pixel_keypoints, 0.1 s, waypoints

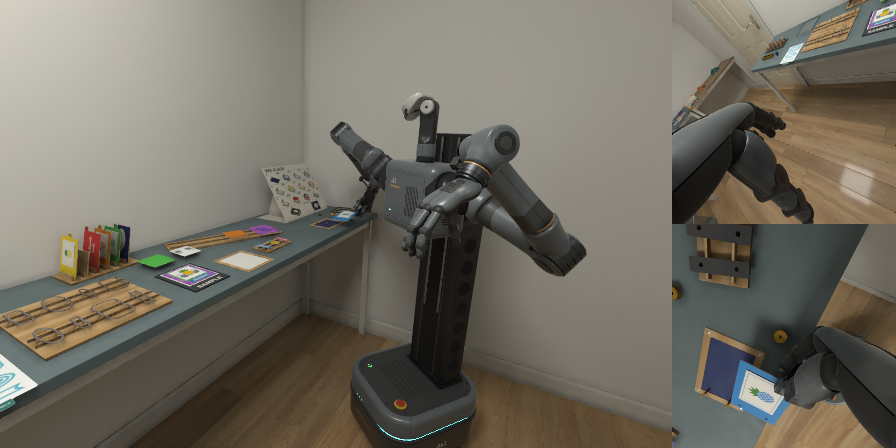R 93 -66 1714, -71 48 -52, 17 83 53, 0, tips 17 43 122, 24 55 124, 6 53 124, -14 43 56. L 196 39 669, -3 96 27, 91 -8 40, 96, tips 17 13 122, 29 -106 123, 6 -107 125, -18 -107 121. Base. Camera 1257, 3 -96 -27

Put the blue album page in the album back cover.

R524464501509476501509482501t506532482i498480490m500481488r500500500 L603439500 B500500500
